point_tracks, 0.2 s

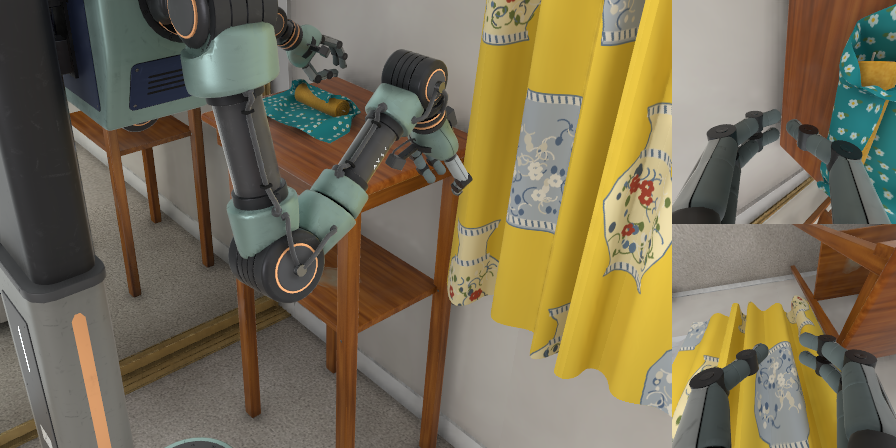R 178 -73 1240, 29 55 78, -60 -53 60, 33, tips 0 -26 145, 12 25 146, -12 24 146. L -1 -348 1695, 60 25 76, -46 88 7, 6, tips 0 11 144, 12 -12 146, -12 -12 146. Base. Camera 1569, 1 -86 -51
0: (429.8, 130.8, 1.146)
1: (455.8, 186.5, 1.224)
2: (433.2, 170.2, 1.256)
3: (0.000, -0.026, 0.145)
4: (0.012, 0.025, 0.146)
5: (-0.012, 0.024, 0.146)
10: (300.0, 43.0, 1.604)
11: (331.7, 71.6, 1.696)
12: (337.1, 61.0, 1.694)
13: (0.000, 0.011, 0.144)
14: (0.012, -0.012, 0.146)
15: (-0.012, -0.012, 0.146)
base: (0.000, 0.000, 0.000)

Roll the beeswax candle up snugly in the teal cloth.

0: (429.8, 130.8, 1.146)
1: (455.9, 186.6, 1.224)
2: (433.1, 170.2, 1.256)
10: (300.7, 52.8, 1.616)
11: (335.6, 73.9, 1.708)
12: (340.6, 60.9, 1.702)
13: (0.000, 0.014, 0.145)
14: (0.012, -0.013, 0.147)
15: (-0.012, -0.013, 0.147)
